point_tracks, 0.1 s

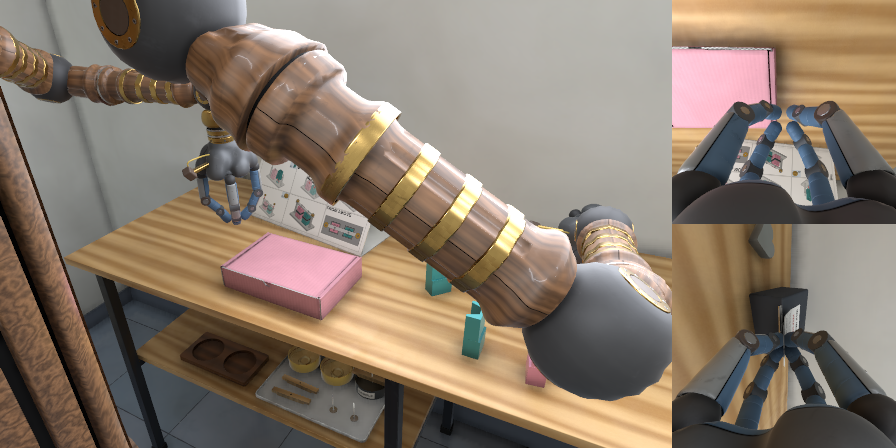R 535 42 995, 42 10 90, 78 -55 -30, 3, tips 0 -11 178, 11 0 178, 0 12 179, -11 0 179. L -232 -23 1097, 5 87 49, -96 17 -21, 18, tips 0 19 179, 18 0 179, 0 -19 179, -19 0 179. Base. Camera 1425, -4 -88 -47
0: (594.2, 238.7, 0.887)
1: (584.7, 245.9, 0.999)
2: (595.0, 240.0, 0.992)
3: (0.000, -0.011, 0.178)
4: (0.011, 0.000, 0.178)
5: (0.000, 0.012, 0.179)
6: (-0.011, 0.000, 0.179)
10: (226.2, 164.5, 1.038)
11: (226.3, 214.2, 1.093)
12: (242.7, 211.5, 1.101)
13: (0.000, 0.019, 0.179)
14: (0.018, 0.000, 0.179)
15: (0.000, -0.019, 0.179)
16: (-0.019, 0.000, 0.179)
base: (0.000, 0.000, 0.000)

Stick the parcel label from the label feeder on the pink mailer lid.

0: (596.6, 231.1, 0.866)
1: (587.2, 238.9, 0.977)
2: (596.3, 233.6, 0.971)
3: (0.000, -0.007, 0.176)
4: (0.004, 0.000, 0.174)
5: (0.000, 0.003, 0.174)
6: (-0.002, 0.000, 0.174)
10: (226.2, 164.5, 1.038)
11: (226.3, 214.2, 1.093)
12: (242.8, 211.5, 1.101)
14: (0.019, 0.000, 0.179)
15: (0.000, -0.018, 0.179)
